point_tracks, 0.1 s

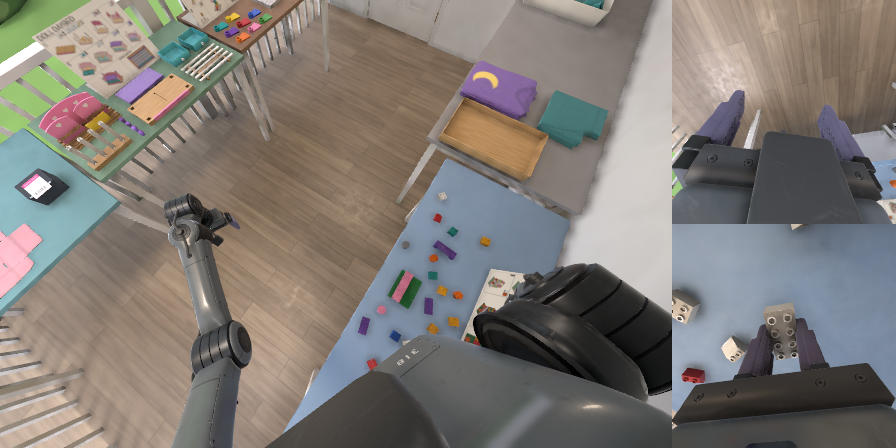R 349 561 772, 0 33 95, 77 60 -21, 31. L -397 30 784, 0 32 95, 85 -50 17, 94. Base. Camera 1731, 0 -32 -95
0: (453.7, 400.6, 0.658)
1: (430.0, 380.3, 0.777)
2: (442.7, 391.4, 0.766)
10: (202.5, 220.0, 0.670)
11: (236.7, 223.3, 0.794)
12: (206.2, 239.9, 0.774)
base: (0.000, 0.000, 0.000)

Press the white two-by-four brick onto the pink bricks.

0: (449.9, 385.4, 0.662)
1: (430.7, 370.8, 0.778)
2: (435.8, 375.0, 0.773)
10: (202.4, 219.9, 0.670)
11: (236.7, 223.3, 0.794)
12: (206.2, 239.8, 0.774)
